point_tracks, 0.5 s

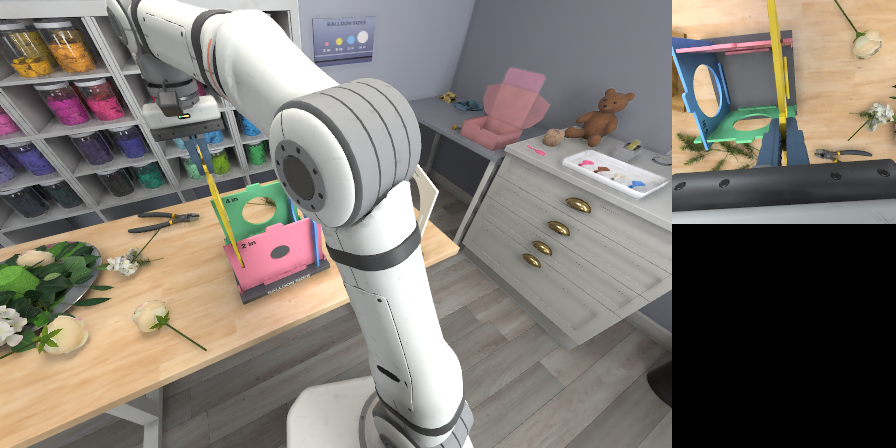R -259 -113 500, 0 73 68, -88 32 -34, 5. Camera 580, 0 -73 -69
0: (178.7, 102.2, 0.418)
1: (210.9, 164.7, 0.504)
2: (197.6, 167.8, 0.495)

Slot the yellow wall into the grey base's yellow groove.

0: (191.1, 133.3, 0.455)
1: (218.0, 187.0, 0.540)
2: (208.1, 189.5, 0.533)
